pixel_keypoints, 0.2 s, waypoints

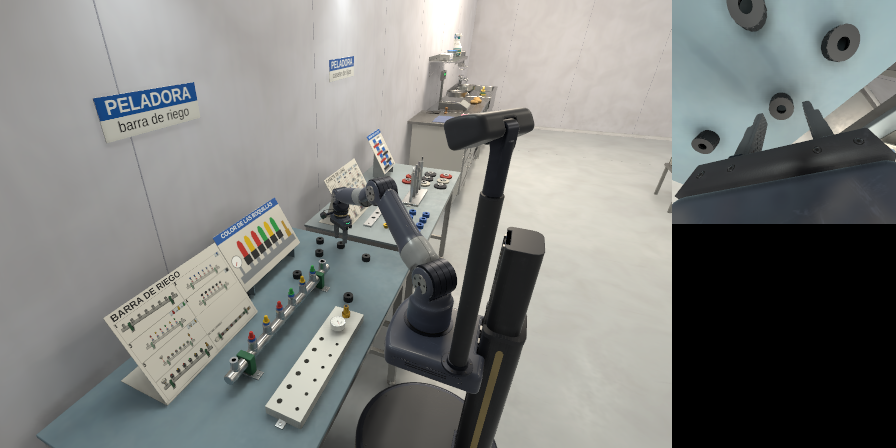R 23 68 1737, 0 88 48, -57 -39 72, 54. Base. Camera 925, -1 -88 -47

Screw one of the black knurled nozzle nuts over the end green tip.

R504486499
